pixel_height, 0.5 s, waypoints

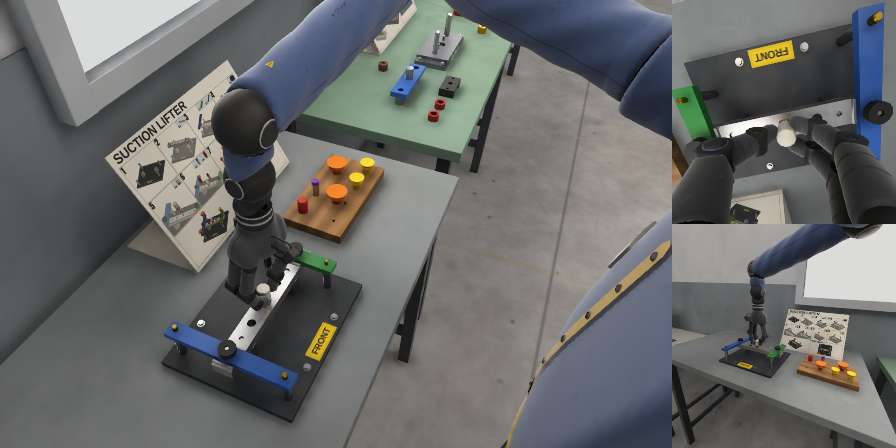R -130 748 583, -1 100 -1, -64 -2 -77, 12, tips 0 -18 176, 15 16 177, -15 16 177. Base. Camera 856, 0 71 71, 100 0 0

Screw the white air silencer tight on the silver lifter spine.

R264289108500601499488t500504499i500497499m500497499 B500500500
